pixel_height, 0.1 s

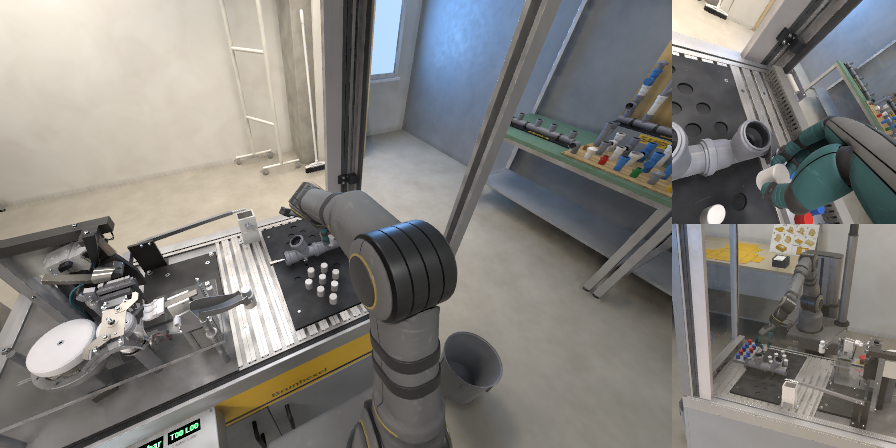R -15 512 541, -2 100 -2, 53 3 85, 15, tips 13 26 104, 18 54 105, 3 53 105. Base. Camera 619, 0 65 76, 100 0 0

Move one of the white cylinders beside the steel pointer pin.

R312224143497504502486t501506498i500496499m500499500
